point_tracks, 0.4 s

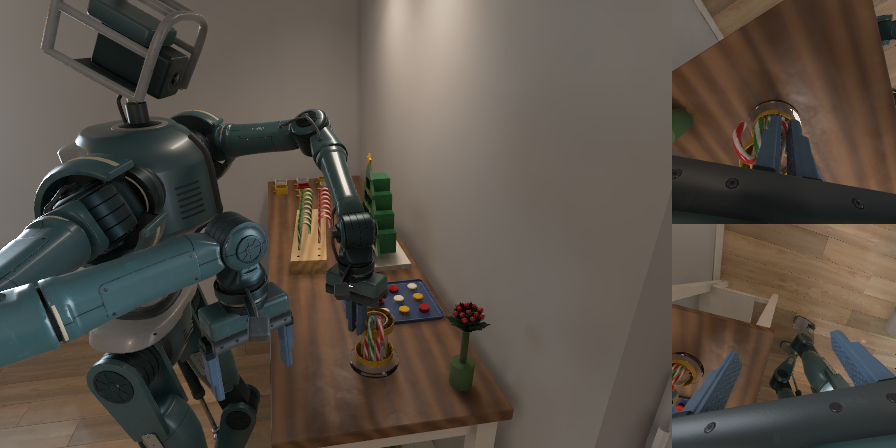R -117 211 620, 3 92 40, -80 26 -54, 96. L 41 202 864, 3 91 41, -85 -20 50, 8. Base. Camera 679, -3 -92 -40
0: (242.9, 300.0, 0.571)
1: (287.7, 353.9, 0.651)
2: (213.9, 390.3, 0.588)
10: (355.1, 272.4, 0.815)
11: (349.6, 322.6, 0.871)
12: (361.8, 326.9, 0.857)
base: (0.000, 0.000, 0.000)

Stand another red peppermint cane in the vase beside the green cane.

0: (242.8, 300.1, 0.571)
1: (287.8, 354.0, 0.650)
2: (213.9, 390.5, 0.588)
10: (355.0, 275.4, 0.818)
11: (348.7, 324.9, 0.875)
12: (362.6, 330.0, 0.859)
